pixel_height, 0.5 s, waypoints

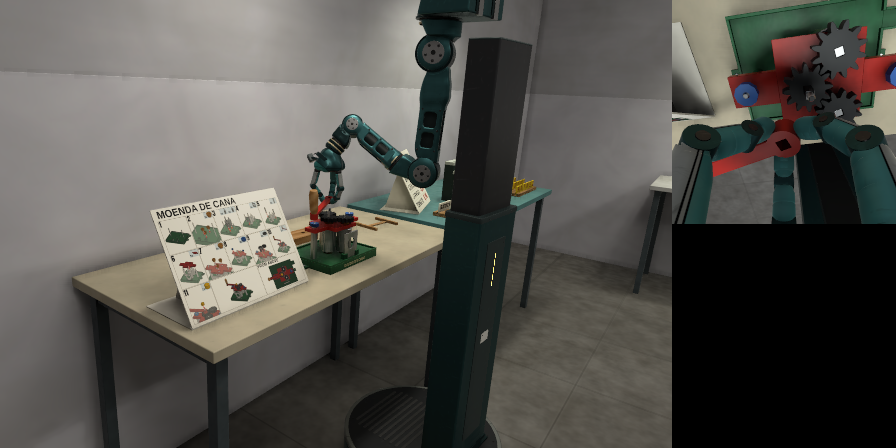R -8 356 1580, 1 100 1, 97 -1 25, 20, tips 0 -18 151, 16 9 150, -17 10 151. Base. Camera 576, 1 27 96, 100 -4 0

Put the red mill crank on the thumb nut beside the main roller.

R328193230500537501485t500528482i470482479m534477470 B500500500
